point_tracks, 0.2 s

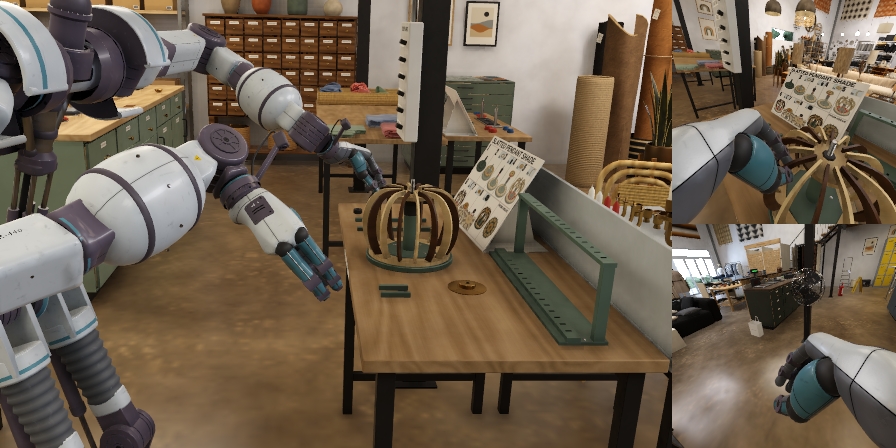R -19 85 1018, 55 75 36, 23 28 -93, 15, tips 21 40 154, 33 75 155, 9 75 155. L 112 -94 1830, 54 84 4, -39 30 -87, 0, tips 22 -47 153, 30 -68 154, 6 -66 152. Base. Camera 1437, 2 -96 -29
0: (275.6, 219.5, 0.974)
1: (319.9, 275.3, 1.034)
2: (324.8, 283.6, 1.001)
3: (0.021, 0.040, 0.154)
4: (0.033, 0.075, 0.155)
5: (0.009, 0.075, 0.155)
10: (352.5, 150.8, 1.825)
11: (375.2, 189.1, 1.822)
12: (377.8, 187.2, 1.839)
13: (0.022, -0.047, 0.153)
14: (0.030, -0.068, 0.154)
15: (0.006, -0.066, 0.152)
base: (0.000, 0.000, 0.000)

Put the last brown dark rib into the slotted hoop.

0: (275.7, 219.4, 0.974)
1: (320.0, 275.3, 1.034)
2: (324.9, 283.4, 1.002)
3: (0.021, 0.040, 0.153)
10: (352.4, 150.9, 1.825)
11: (375.2, 189.3, 1.821)
12: (377.7, 187.4, 1.839)
13: (0.021, -0.047, 0.153)
